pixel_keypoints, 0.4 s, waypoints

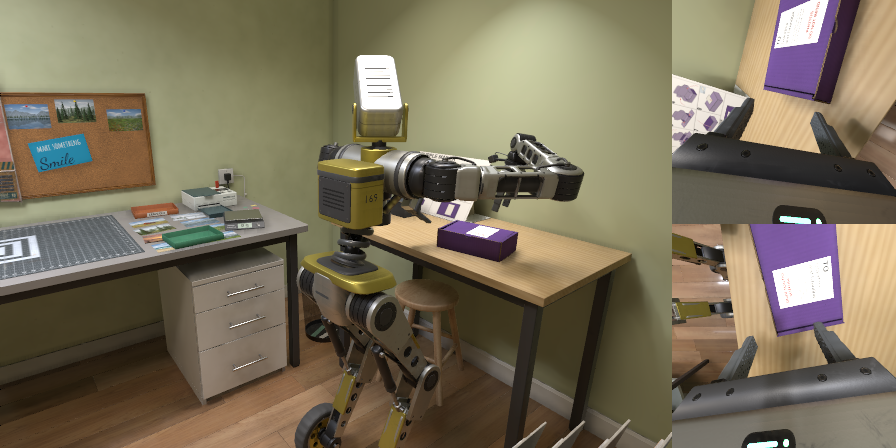R 546 -62 1412, -17 89 42, 66 -21 72, 80. L 349 -51 1552, 73 49 48, -42 87 -25, 80. Base. Camera 531, 1 -96 -29

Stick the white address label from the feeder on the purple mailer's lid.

R680415488661470490672462490 L573452500589495500599460500 B500500500
